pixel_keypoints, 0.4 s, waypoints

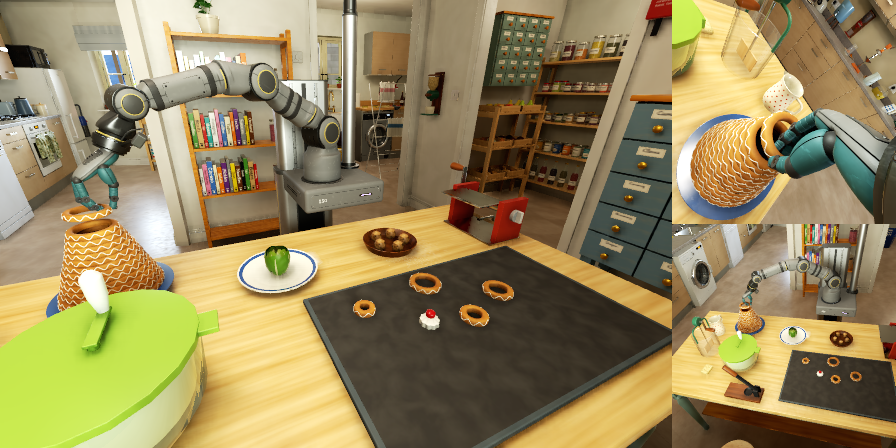R -479 -38 623, 8 88 46, -78 35 -52, 9, tips 13 29 104, 17 50 105, 3 51 105. Base. Camera 433, -1 -91 -41

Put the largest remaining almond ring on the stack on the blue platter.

R247402510279483506268488513t502516494i500490496m500495498 B500500500
